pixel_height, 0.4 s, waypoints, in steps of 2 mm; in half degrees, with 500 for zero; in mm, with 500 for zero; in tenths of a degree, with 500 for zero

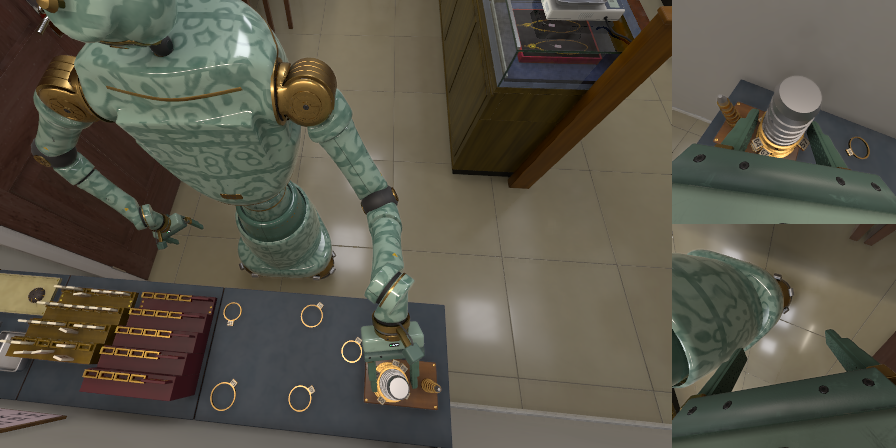R -633 1104 448, 24 97 8, -87 25 -43, 110. L 89 683 -46, 7 64 -76, -100 0 -9, 68. Base. Camera 1650, -3 92 40, 100 4 0

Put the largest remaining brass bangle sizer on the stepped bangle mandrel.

L383360495500501500500 B500500500
